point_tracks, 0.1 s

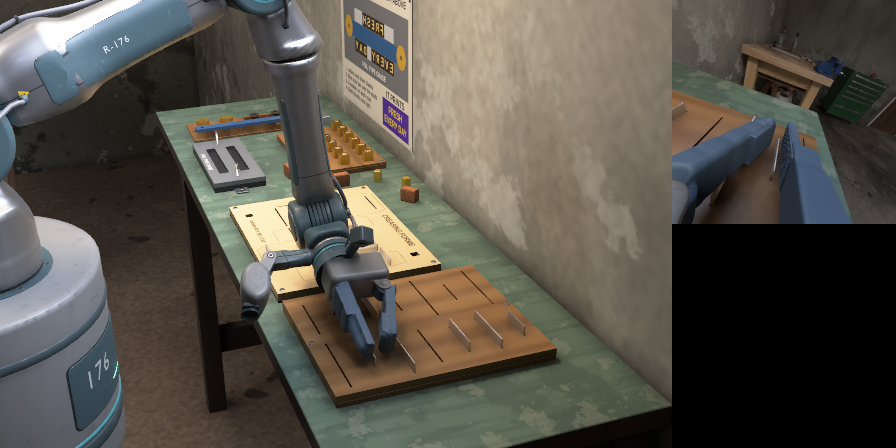R 44 153 1153, 28 64 -72, -95 10 -29, 13. Base. Camera 651, -3 -91 -42
0: (342.5, 279.4, 1.239)
1: (382.2, 342.6, 1.157)
2: (357.8, 346.1, 1.148)
base: (0.000, 0.000, 0.000)

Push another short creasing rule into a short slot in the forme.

0: (342.7, 284.5, 1.243)
1: (382.3, 347.9, 1.161)
2: (358.0, 351.5, 1.152)
